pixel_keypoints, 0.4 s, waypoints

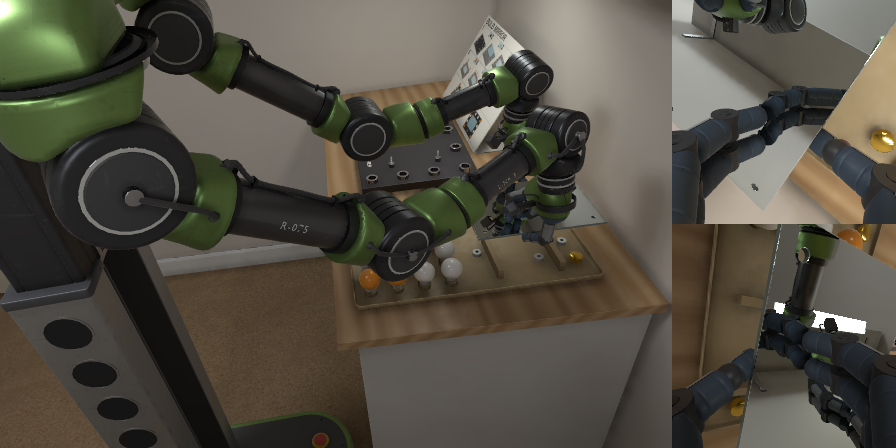R 363 2 994, -10 42 90, -41 -85 35, 29, tips 0 -24 145, 12 22 145, -12 22 146. L 425 -88 1098, 30 94 14, -28 -5 96, 26, tips 0 23 145, 12 -21 146, -12 -21 145. Base. Camera 1594, -12 -79 -61

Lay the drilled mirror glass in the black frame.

R712455498687509500678488495t500508498i500496499m500495499 L681356497689437491699436504t500490497i500503500m500503500 B500500500
